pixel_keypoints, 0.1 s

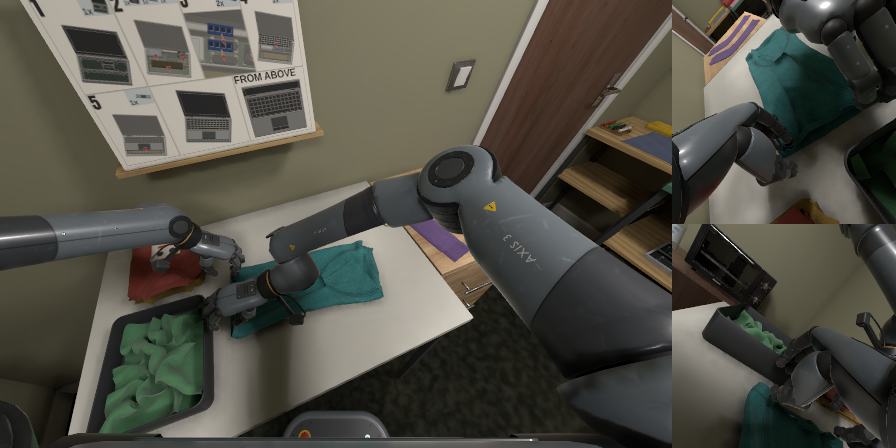R -251 227 577, -46 67 59, -85 -14 -51, 29, tips 17 24 124, 26 69 125, 6 69 125, -15 69 121. L -304 128 679, -19 69 69, -93 10 -36, 28, tips 17 -24 123, 26 -69 125, 6 -69 125, -15 -69 121. Base. Head 0 49. Camera 640, 0 -66 -75

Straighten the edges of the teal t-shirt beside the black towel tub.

R403606496403643500378646494t499498500i501502500m500503500r500503500 L382526497376571496399565500t500503500i501497500m500497500r499497500 B500500500
